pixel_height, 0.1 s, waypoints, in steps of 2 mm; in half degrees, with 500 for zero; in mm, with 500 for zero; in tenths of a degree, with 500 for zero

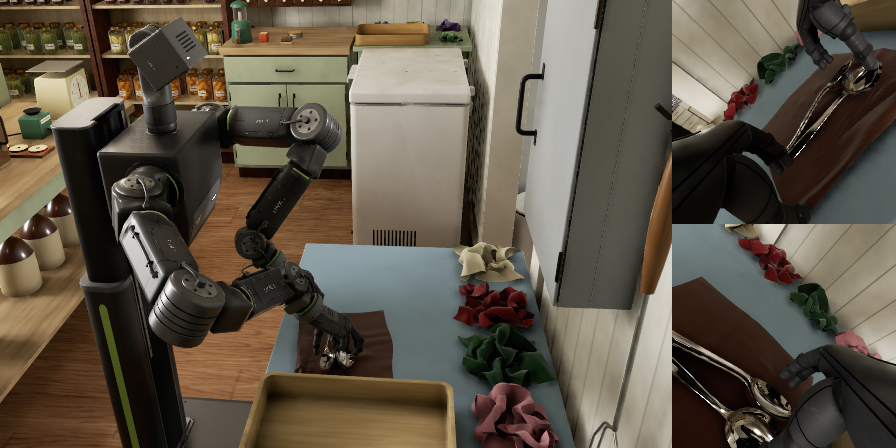R -24 874 1079, 0 100 0, 100 0 1, 70, tips 12 -2 105, 20 81 105, 5 79 105, -8 34 55, -18 33 50. L -100 877 1231, 10 99 -1, -99 10 13, 37, tips 12 -14 104, 20 -64 106, 5 -64 105, -8 -34 56, -18 -33 50. Base. Camera 1675, -1 47 88, 100 3 0

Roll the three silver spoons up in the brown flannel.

R336350398500500499511t500492499i500507499m500509500r500500500l500500500 L303308399500501502501t500500500i500501500m500499500r500500500l500500500 B500500500
